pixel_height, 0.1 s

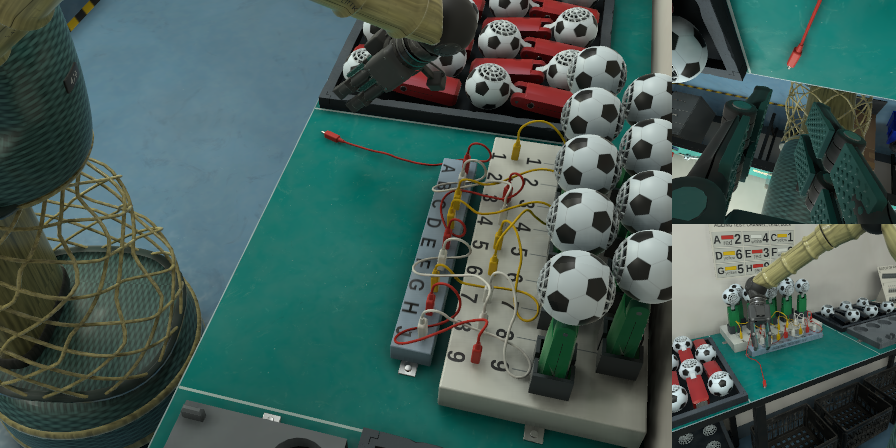R -3 752 1015, -55 74 39, -52 7 -85, 32. Camera 889, -4 73 69, 100 5 0

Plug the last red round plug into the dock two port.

R347092121508503517500
